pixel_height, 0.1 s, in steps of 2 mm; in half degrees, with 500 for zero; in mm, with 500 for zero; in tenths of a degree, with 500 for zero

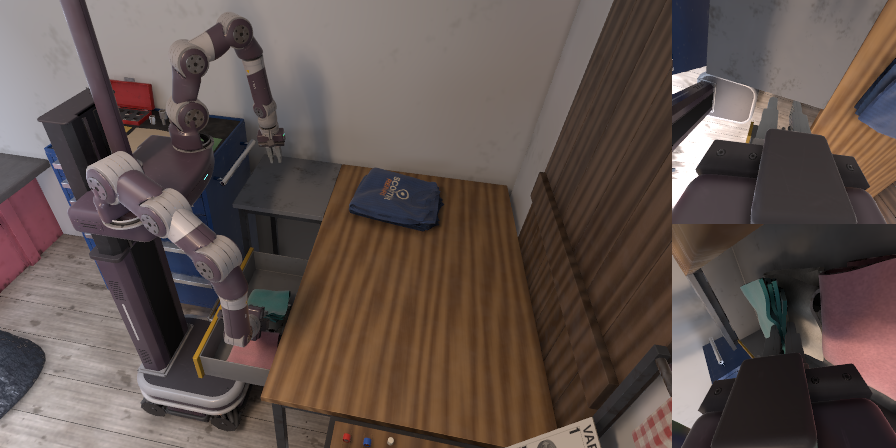R -202 1116 879, 15 62 77, -12 78 -61, 10. L -204 854 1424, 10 99 13, 99 -10 -2, 20. Base. Camera 1865, 2 64 77, 100 -3 0

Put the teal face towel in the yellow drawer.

R262315373500500500496 L275157506 B500500500
